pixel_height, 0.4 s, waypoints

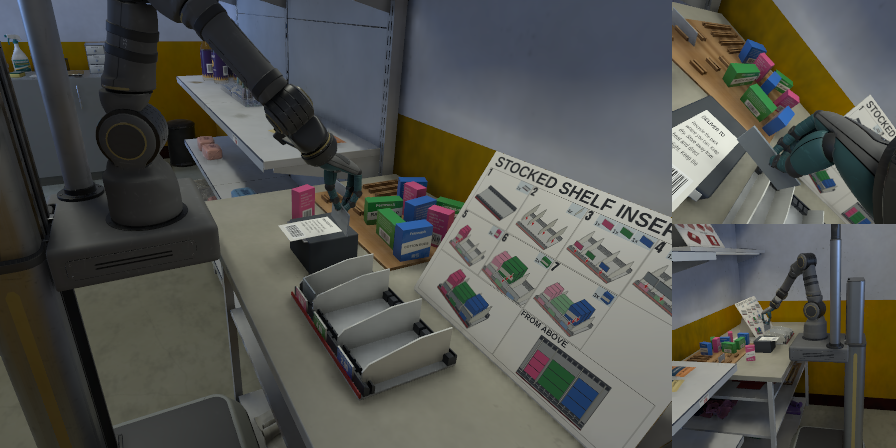R 20 338 775, 0 100 0, 90 0 43, 0, tips 13 32 104, 17 45 105, 3 43 106. Base. Camera 495, 1 44 90, 100 -3 0

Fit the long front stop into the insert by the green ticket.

R329266123499500500501t499505498i500497499m500497499
